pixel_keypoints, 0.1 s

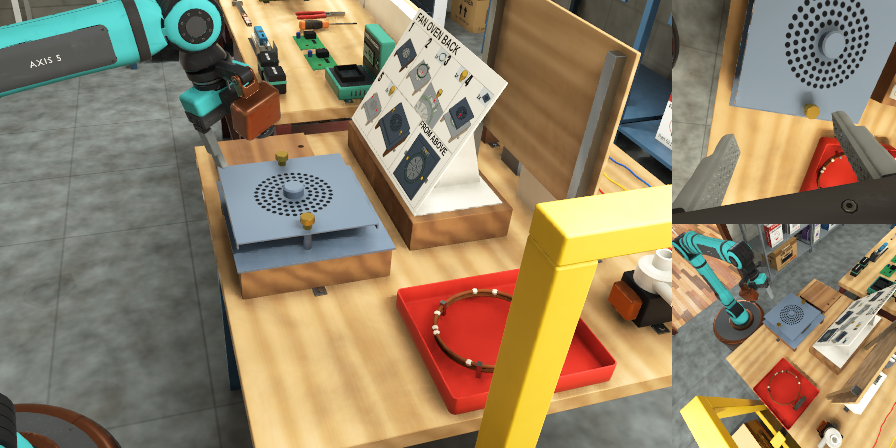R -153 -129 1048, 23 71 66, 68 -60 41, 80. Camera 1649, 3 -81 -59

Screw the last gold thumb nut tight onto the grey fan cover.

done
